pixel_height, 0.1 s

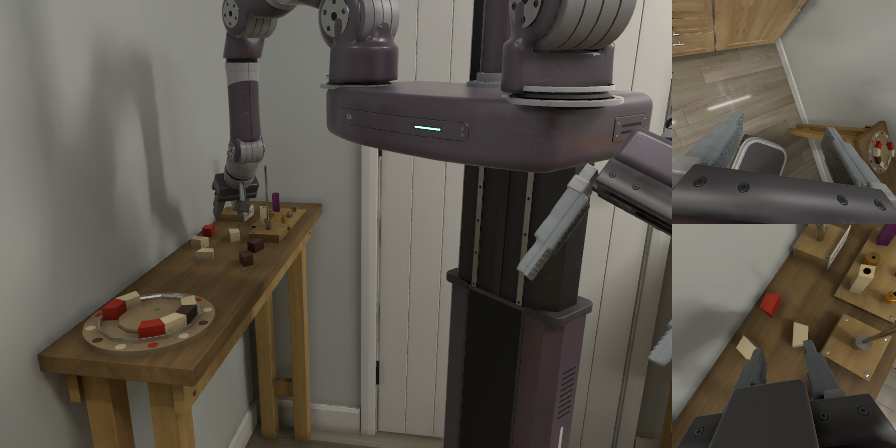R -269 373 1308, -33 78 53, 86 2 51, 47. L 189 180 371, -57 81 -15, -69 -37 63, 94. Base. Camera 463, 0 30 95, 100 1 0

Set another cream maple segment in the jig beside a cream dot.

R229213074508518504500 L594302284500500500500 B500500500
